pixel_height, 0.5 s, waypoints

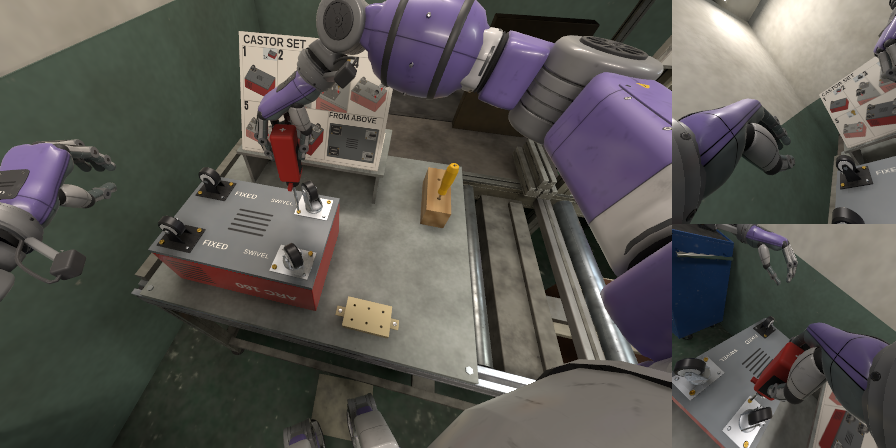R -94 307 399, -3 100 -8, -100 -3 0, 35, tips 19 20 125, 23 71 126, 5 70 125, -11 43 57. L -362 275 297, -8 71 70, 9 71 -70, 17, tips 15 -31 124, 21 -63 125, 4 -63 126, -13 -64 121. Base. Head -17 53. Camera 636, 0 80 60, 100 0 0

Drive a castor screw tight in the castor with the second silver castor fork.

R279117412500499500486t502541484i498478494m500480492r501500501 L105176360500500500501t500500500 B500500500 E500500
